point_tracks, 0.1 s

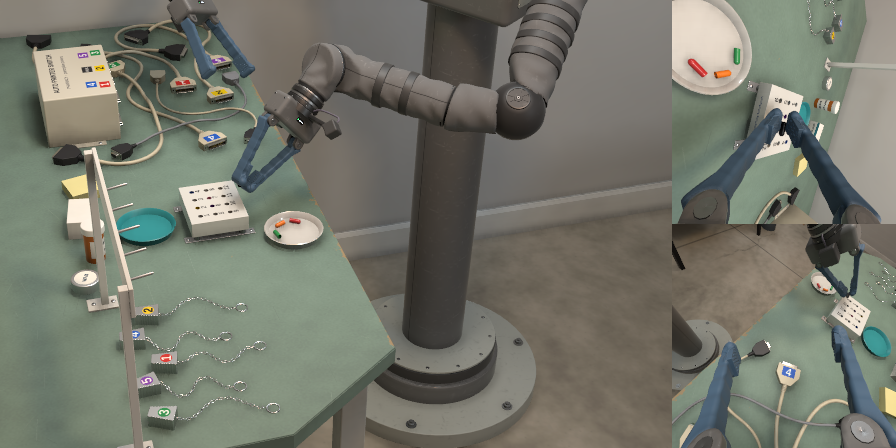R -208 -295 2152, 50 86 -12, -45 14 -88, 124. L -159 -75 1950, -59 80 -8, -56 -48 -67, 7. Camera 1128, 3 -82 -57
0: (196.6, 17.0, 2.167)
1: (246.3, 68.7, 2.215)
2: (205.9, 69.8, 2.089)
10: (284.9, 125.1, 1.960)
11: (239.0, 175.9, 1.941)
12: (248.5, 183.7, 1.959)

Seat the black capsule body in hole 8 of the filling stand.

0: (196.5, 17.0, 2.167)
1: (246.2, 68.7, 2.215)
2: (205.8, 69.7, 2.089)
10: (272.0, 129.4, 1.996)
11: (219.1, 167.9, 1.958)
12: (229.7, 179.8, 1.964)
